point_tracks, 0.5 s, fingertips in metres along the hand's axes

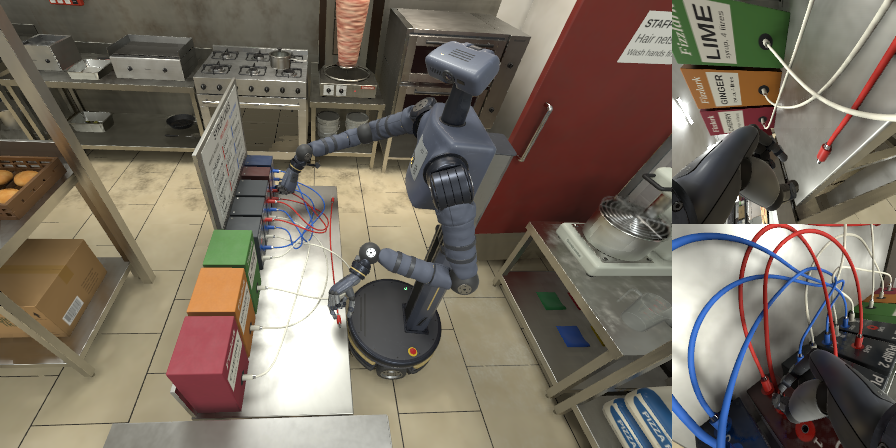R -259 -157 1450, -73 24 65, 8 96 -27, 0, tips 18 38 124, 17 56 126, 7 44 63, -10 42 57, -22 41 51. L 19 298 1028, 6 100 -4, 99 -6 14, 18, tips 15 -24 124, 15 -70 126, 7 -44 74, -10 -40 66, -21 -39 60. Base. Camera 1002, 6 -71 -70
0: (295.8, 180.8, 1.373)
1: (279.1, 187.1, 1.453)
2: (279.2, 191.2, 1.448)
3 thumb: (0.018, 0.038, 0.124)
4 index: (0.017, 0.056, 0.126)
5 middle: (0.007, 0.044, 0.063)
6 ring: (-0.010, 0.042, 0.057)
7 little: (-0.022, 0.041, 0.051)
10: (338.6, 276.8, 1.033)
11: (346.5, 312.9, 1.031)
12: (335.2, 314.0, 1.026)
13 thumb: (0.015, -0.024, 0.124)
14 index: (0.015, -0.070, 0.126)
15 middle: (0.007, -0.044, 0.074)
16 ring: (-0.010, -0.040, 0.066)
17 little: (-0.021, -0.039, 0.060)
base: (0.000, 0.000, 0.000)

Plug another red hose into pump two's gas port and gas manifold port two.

0: (291.4, 178.8, 1.372)
1: (274.5, 185.8, 1.450)
2: (274.8, 189.8, 1.445)
3 thumb: (0.022, 0.078, 0.101)
4 index: (0.025, 0.016, 0.100)
6 ring: (-0.010, 0.043, 0.055)
7 little: (-0.021, 0.041, 0.051)
10: (337.8, 277.2, 1.033)
11: (345.9, 313.3, 1.031)
12: (334.4, 314.4, 1.026)
